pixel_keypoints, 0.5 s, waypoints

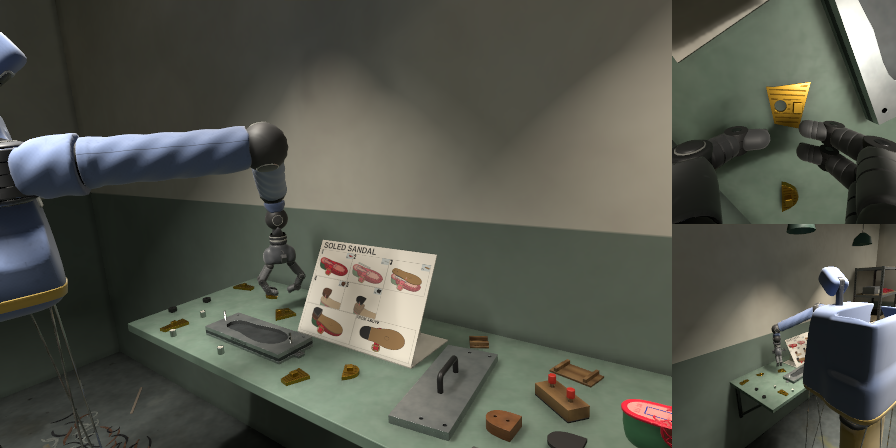R -186 240 1658, 6 98 19, -96 10 -24, 32, tips 0 -28 159, 15 26 160, -15 26 160. Base. Camera 620, -8 -98 -20

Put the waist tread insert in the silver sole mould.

R439568487450616488433620486t500499500i500500500m500500500 B500500500
